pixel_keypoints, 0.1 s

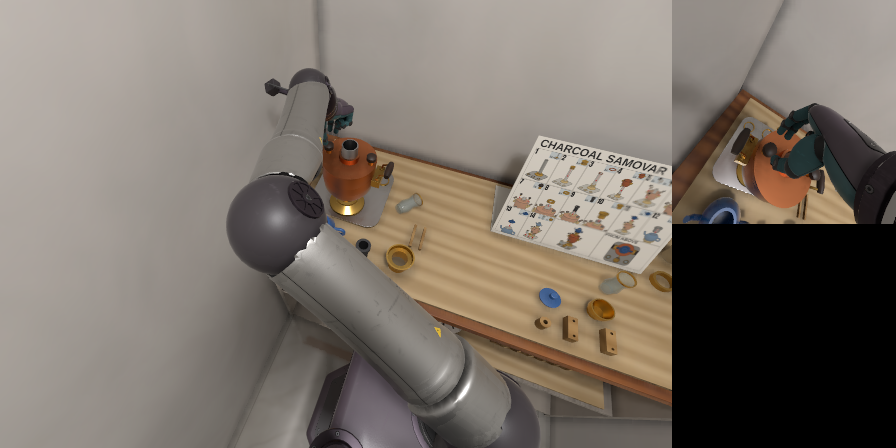R -17 -231 800, 0 51 86, 39 -79 47, 34, tips 15 22 125, 24 72 125, 6 71 125, -10 40 66, -22 39 60. Base. Camera 857, 0 -51 -86

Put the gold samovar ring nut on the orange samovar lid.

R493301486488376484499350492t500488500i500511500m500512500r500500500l500500500 B500500500
